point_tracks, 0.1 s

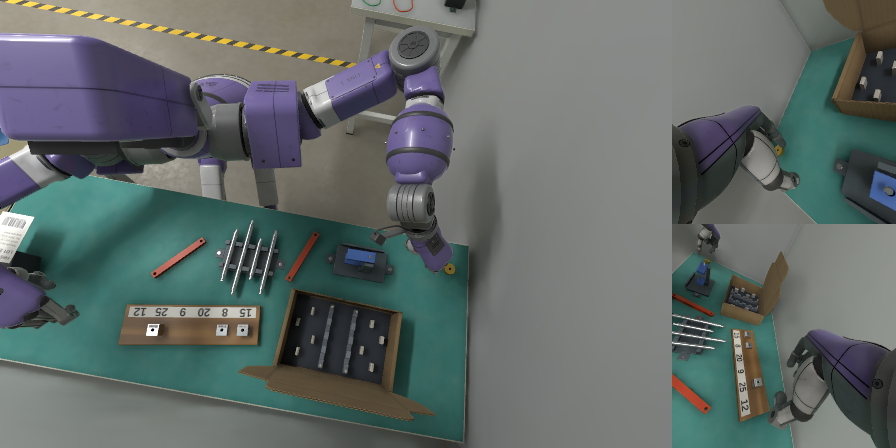R -465 127 516, -6 33 94, 77 62 -16, 27, tips 17 18 107, 16 76 108, 6 44 74, -10 40 66. L 198 77 714, 1 15 99, -70 -70 12, 28, tips 15 -17 124, 15 -76 125, 6 -43 74, -10 -40 66. Base. Camera 801, 7 -32 -94
0: (-8.0, 289.2, 0.402)
1: (54.5, 288.5, 0.520)
2: (71.5, 306.7, 0.512)
3: (0.017, 0.018, 0.107)
4: (0.016, 0.076, 0.108)
5: (0.006, 0.044, 0.074)
6: (-0.010, 0.040, 0.066)
10: (434.5, 252.9, 0.595)
11: (411.2, 248.3, 0.717)
12: (426.0, 262.8, 0.711)
13: (0.015, -0.017, 0.124)
14: (0.015, -0.076, 0.125)
15: (0.006, -0.043, 0.074)
16: (-0.010, -0.040, 0.066)
base: (0.000, 0.000, 0.000)

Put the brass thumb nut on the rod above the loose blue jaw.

0: (-7.4, 289.4, 0.403)
1: (54.8, 288.6, 0.520)
2: (71.8, 306.8, 0.512)
3: (0.016, 0.018, 0.107)
10: (459.7, 249.4, 0.616)
11: (434.0, 249.8, 0.736)
12: (443.8, 264.2, 0.728)
13: (0.015, -0.019, 0.124)
14: (0.015, -0.074, 0.125)
15: (0.006, -0.043, 0.075)
16: (-0.010, -0.041, 0.066)
